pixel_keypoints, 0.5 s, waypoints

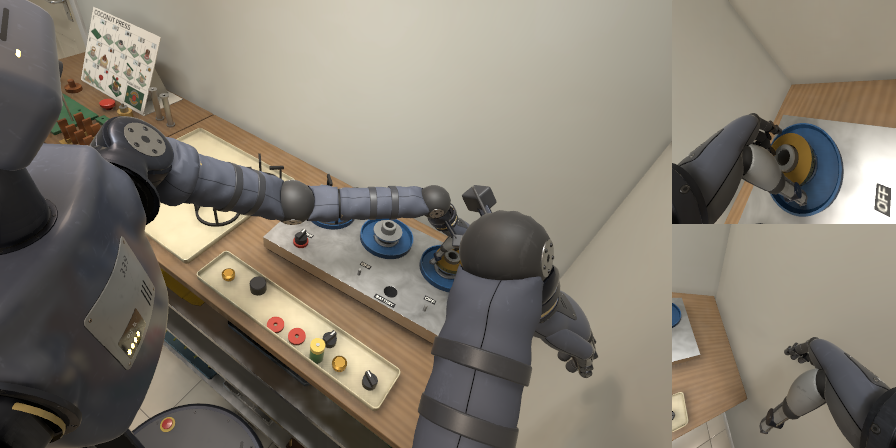R 230 153 499, -9 70 71, 99 2 11, 96, tips 15 -12 123, 21 106 124, 4 106 125, -13 107 122, -28 104 102. L 304 87 1027, -9 71 70, -96 11 -24, 66, tips 15 8 124, 15 -102 125, 6 -44 74, -10 -40 65, -21 -40 59. Base. Camera 871, 9 -70 -71

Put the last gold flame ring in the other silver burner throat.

R728597500 L616457483587517477616503491t500501500i500500500m500500499r500500501l500500500 B500500500
